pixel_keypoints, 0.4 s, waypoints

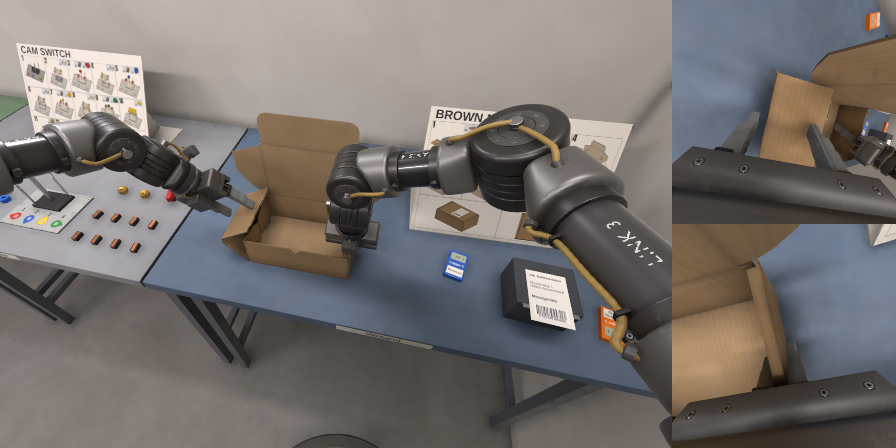R 41 58 769, 6 42 91, 98 15 -13, 9. L -232 -38 754, 54 38 75, 84 -21 -50, 68. Base. Head 2 50. Camera 1466, 0 -65 -76

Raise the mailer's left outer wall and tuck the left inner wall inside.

R515507509511536507520538509 L397451473445482506411484489 B500500500
